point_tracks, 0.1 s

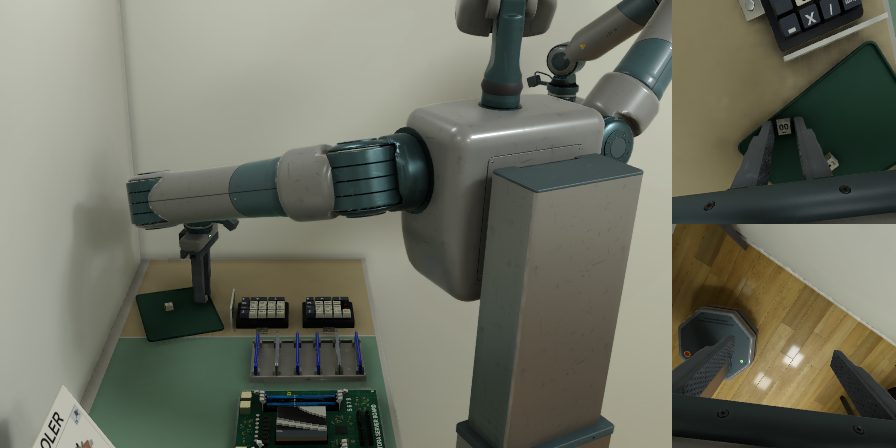R 505 -127 1830, -2 93 38, 89 -16 43, 128. L -318 167 1861, -2 92 38, -19 37 -91, 28. Base. Camera 889, 2 -93 -38
0: (557.5, 118.9, 1.785)
1: (526.2, 172.9, 1.798)
2: (574.7, 165.0, 1.862)
10: (199.0, 247.2, 1.816)
11: (197.9, 297.8, 1.840)
12: (204.8, 288.7, 1.883)
base: (0.000, 0.000, 0.000)

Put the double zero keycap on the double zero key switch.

0: (557.5, 118.9, 1.785)
1: (526.2, 173.0, 1.798)
2: (574.7, 165.1, 1.862)
10: (199.1, 247.5, 1.816)
11: (199.0, 296.9, 1.846)
12: (204.1, 290.2, 1.878)
